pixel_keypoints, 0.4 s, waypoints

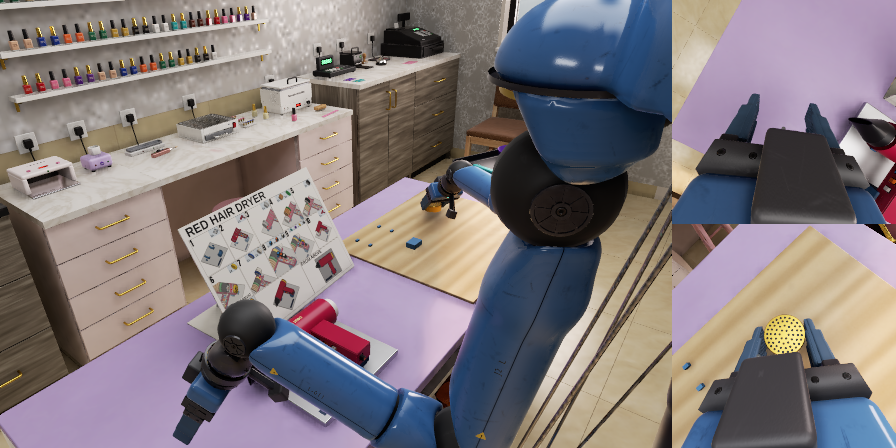R 312 -66 1582, -16 34 93, 96 -14 22, 55. L -217 298 771, -44 72 53, 29 -45 85, 67. Base. Camera 730, -4 -89 -46

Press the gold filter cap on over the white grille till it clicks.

R590440430569480425590483419 L386718500 B500500500
